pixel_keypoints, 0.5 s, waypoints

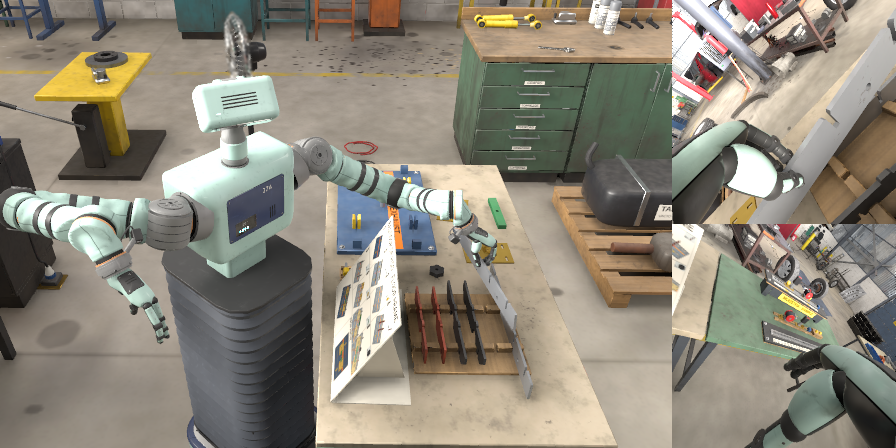R -357 188 1130, -1 82 57, 74 38 -55, 81, tips 13 -10 103, 18 89 104, 3 90 105. L 394 105 1606, 1 83 56, -100 -1 2, 0, tips 16 -33 105, 20 -46 104, 3 -44 103. Base. Camera 1151, 0 -82 -57

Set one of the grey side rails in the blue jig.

R301572501298626501328663501t500500500i500500500m500500500 L616445593609496590615496590t502471484i496515492m502513492 B500500500
